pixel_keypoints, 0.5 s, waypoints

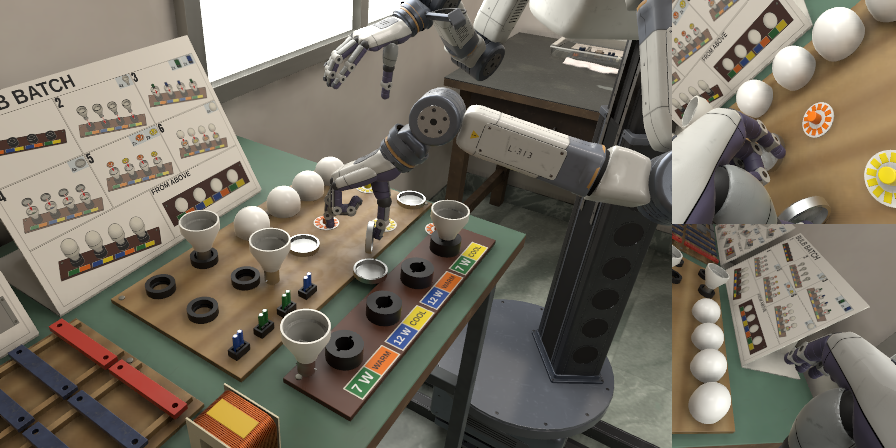R 47 -255 1065, -31 87 39, -83 -5 -55, 96, tips 15 -12 123, 21 106 124, 4 106 125, -13 107 122, -28 104 102. L 28 3 895, -9 91 41, 94 21 -26, 42, tips 15 -7 124, 15 -85 125, 6 -44 74, -10 -41 66, -22 -39 60. Base. Camera 1358, 1 -84 -55

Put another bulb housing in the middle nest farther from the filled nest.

R546200500t500500500 L514379494523495495489484494t500500500i500500500m500500500r500500500l501500500 B500500500
